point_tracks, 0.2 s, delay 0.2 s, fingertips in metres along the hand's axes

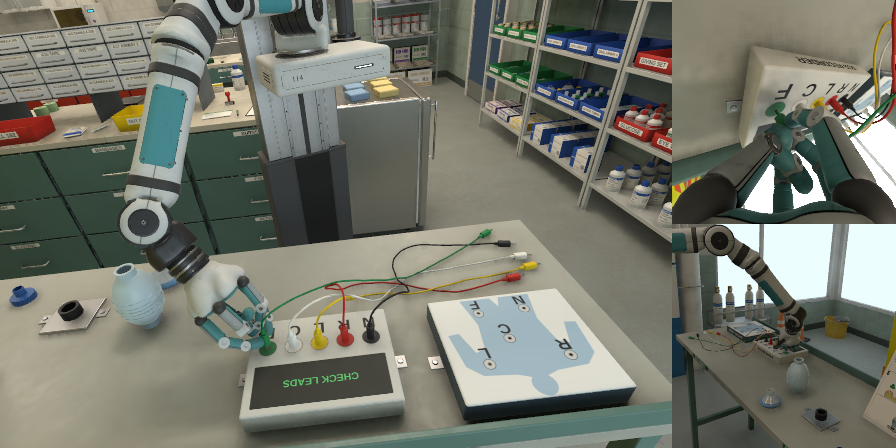R -123 184 604, 65 73 20, 58 -30 -76, 23, tips 0 32 91, 12 -2 144, -3 -10 125, 8 -13 107, -11 1 143. Base. Camera 1381, -10 -83 -54
0: (208.5, 283.7, 0.580)
1: (255.4, 335.4, 0.621)
2: (266.3, 333.7, 0.588)
3 thumb: (0.000, 0.032, 0.091)
4 index: (0.012, -0.002, 0.144)
5 middle: (-0.003, -0.010, 0.125)
6 ring: (0.008, -0.013, 0.107)
7 little: (-0.011, 0.001, 0.143)
base: (0.000, 0.000, 0.000)

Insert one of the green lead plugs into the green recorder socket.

0: (210.4, 287.6, 0.585)
1: (256.1, 338.7, 0.628)
2: (268.5, 337.0, 0.591)
3 thumb: (0.000, 0.028, 0.100)
4 index: (-0.003, -0.001, 0.135)
5 middle: (-0.011, -0.015, 0.113)
6 ring: (0.012, -0.017, 0.093)
7 little: (0.005, 0.002, 0.133)
